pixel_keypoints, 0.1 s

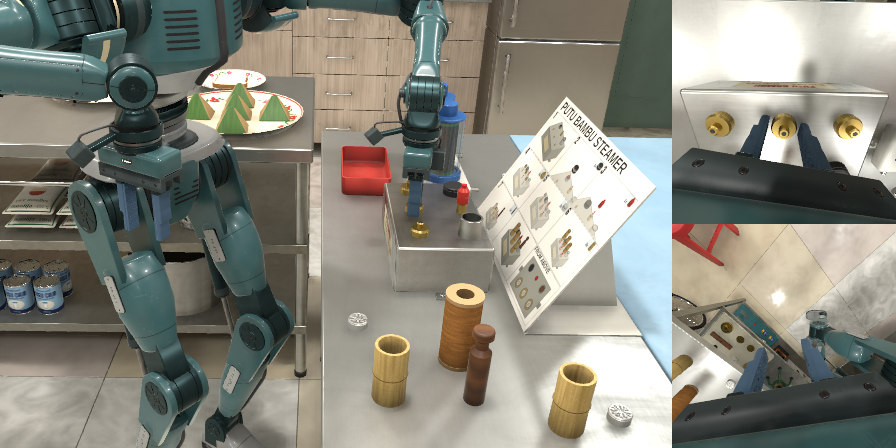R -268 2 996, -3 89 46, -87 -25 42, 47. L 146 -37 1297, -3 89 46, 19 -45 87, 41. Base. Camera 676, 3 -88 -47

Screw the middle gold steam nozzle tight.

R303383500 L583378499574462493581476507
